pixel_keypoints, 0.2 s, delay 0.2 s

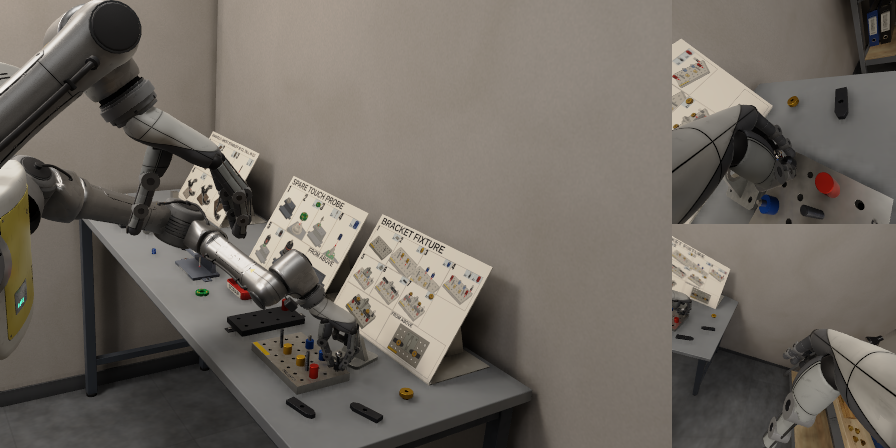R -182 -1 856, -8 95 31, 97 0 23, 104, tips 9 -10 133, 25 112 135, 7 113 135, -11 113 131. L 3 308 1571, -5 96 29, -100 -6 2, 6, tips 16 -38 134, 26 -62 136, 6 -59 135, -11 -46 60. Base. Camera 815, 7 -95 -31

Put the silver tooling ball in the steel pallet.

R352352500298497500401497500 L503634501496707501504708501t498487496i497511496m501503498r500500500 B500500500
